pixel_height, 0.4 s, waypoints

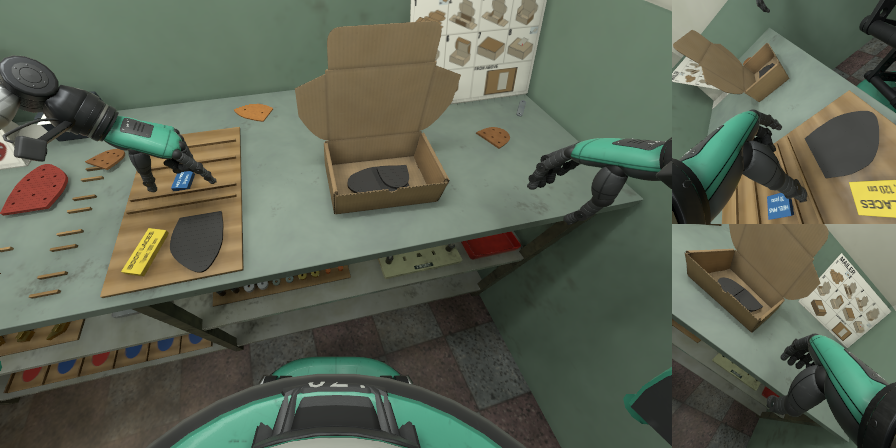R 359 327 266, 0 100 0, -30 0 95, 60, tips 15 9 124, 21 85 126, 4 84 125, -13 85 122, -27 87 109. L -306 379 348, 0 100 0, -98 0 -19, 69, tips 15 11 123, 15 -103 124, 6 -44 74, -10 -40 66, -22 -40 59. Base. Head 0 50. Camera 477, 0 84 55, 100 0 0

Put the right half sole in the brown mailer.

R553198150500500500501t500501500i500500500m500501500r500501500l500500500 L187191073500502500470t500480501i500524501m500500500r500500500l500500499 B500500500 E500500
